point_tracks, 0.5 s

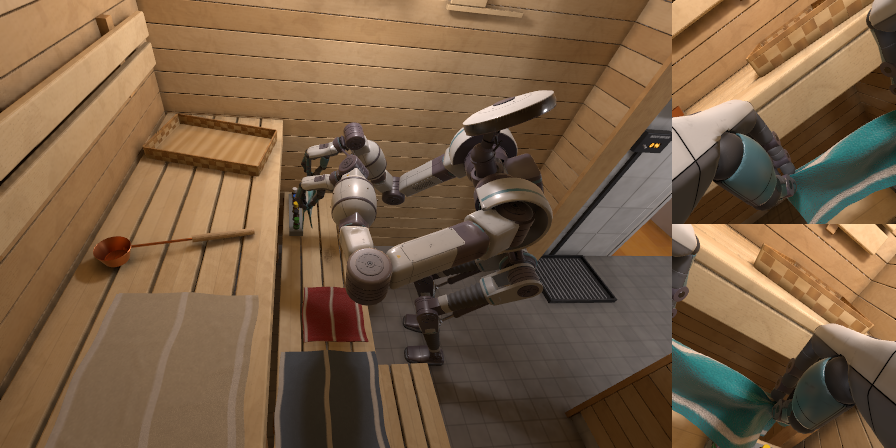R -109 -218 1461, -33 67 67, -94 -26 -20, 0, tips 21 44 154, 31 63 155, 6 64 154. L -115 -79 1319, -30 68 67, 95 25 18, 0, tips 22 -45 153, 29 -65 154, 6 -63 154. Base. Camera 1230, 11 -71 -69
0: (318.0, 150.2, 1.381)
1: (312.1, 173.4, 1.463)
2: (307.7, 172.1, 1.459)
3: (0.021, 0.044, 0.154)
4: (0.031, 0.063, 0.155)
5: (0.006, 0.064, 0.154)
10: (313.8, 179.4, 1.238)
11: (308.2, 203.5, 1.320)
12: (303.3, 202.1, 1.317)
13: (0.022, -0.045, 0.153)
14: (0.029, -0.065, 0.154)
15: (0.006, -0.063, 0.154)
base: (0.000, 0.000, 0.000)

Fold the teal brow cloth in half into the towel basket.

0: (319.4, 127.1, 1.339)
1: (309.8, 151.1, 1.419)
2: (305.5, 149.1, 1.414)
3: (0.023, 0.064, 0.147)
4: (0.029, 0.048, 0.149)
5: (0.006, 0.059, 0.152)
10: (313.6, 154.4, 1.195)
11: (303.8, 179.6, 1.276)
12: (298.9, 177.5, 1.271)
13: (0.023, -0.062, 0.147)
14: (0.029, -0.053, 0.149)
15: (0.006, -0.058, 0.152)
